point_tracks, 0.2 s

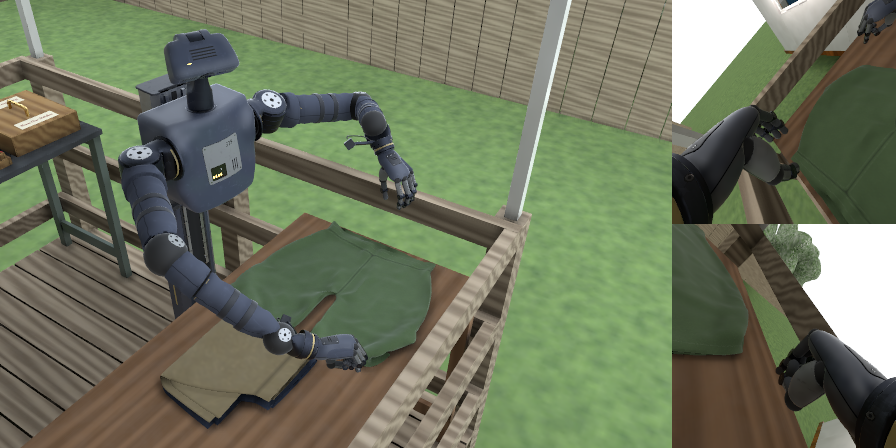R 50 347 1485, 47 78 42, 85 -52 2, 0, tips 21 44 80, 17 48 125, 6 44 75, -10 40 66, -22 38 60. L 162 -68 1759, 3 85 53, -59 -41 70, 50, tips 15 -14 124, 21 -79 125, 4 -80 126, -12 -80 122, -27 -81 109. Base. Camera 1224, 2 -81 -59
0: (332.1, 332.8, 1.434)
1: (352.2, 370.1, 1.485)
2: (359.3, 365.7, 1.485)
3: (0.021, 0.044, 0.080)
4: (0.017, 0.048, 0.125)
5: (0.006, 0.044, 0.075)
6: (-0.010, 0.040, 0.066)
7: (-0.022, 0.038, 0.060)
10: (392.7, 160.9, 1.696)
11: (384.1, 194.3, 1.783)
12: (400.2, 203.8, 1.735)
13: (0.015, -0.014, 0.124)
14: (0.021, -0.079, 0.125)
15: (0.004, -0.080, 0.126)
16: (-0.012, -0.080, 0.122)
17: (-0.027, -0.081, 0.109)
base: (0.000, 0.000, 0.000)

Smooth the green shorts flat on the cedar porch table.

0: (338.4, 328.5, 1.444)
1: (356.2, 366.8, 1.494)
2: (363.6, 363.3, 1.492)
5: (0.006, 0.043, 0.074)
6: (-0.010, 0.041, 0.066)
10: (392.6, 160.9, 1.696)
11: (384.0, 194.4, 1.784)
12: (400.2, 203.8, 1.735)
15: (0.004, -0.079, 0.126)
